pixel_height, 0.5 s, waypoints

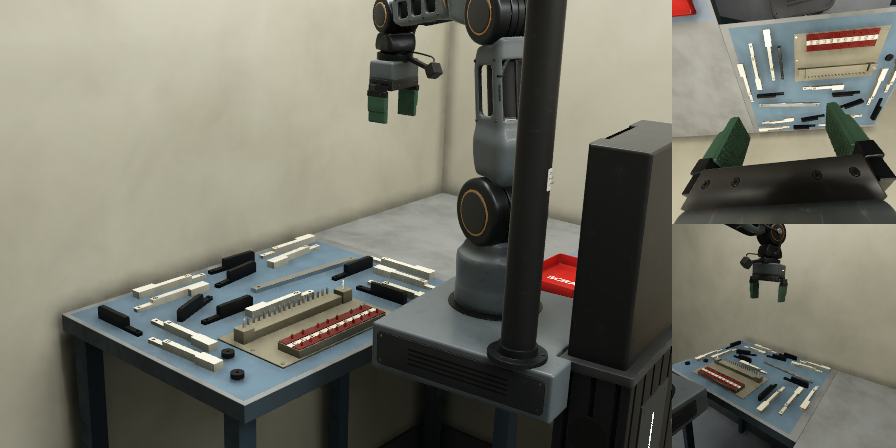R 117 337 1795, 0 100 0, -59 0 -81, 94. Base. Camera 735, 1 30 95, 100 -2 0

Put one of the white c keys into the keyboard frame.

R392112398 B583496440
